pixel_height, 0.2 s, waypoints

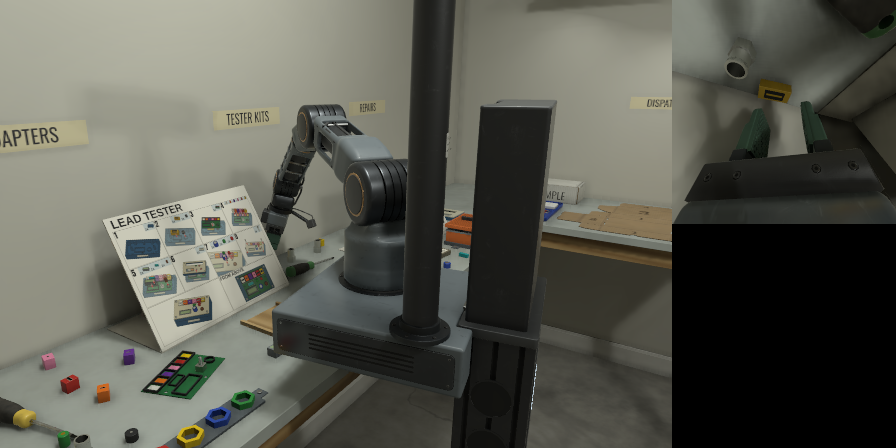R -193 463 1418, -27 96 6, -3 6 -100, 41. Base. Camera 540, 0 28 96, 100 1 0

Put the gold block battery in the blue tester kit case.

R271241074499524506516 B500500500
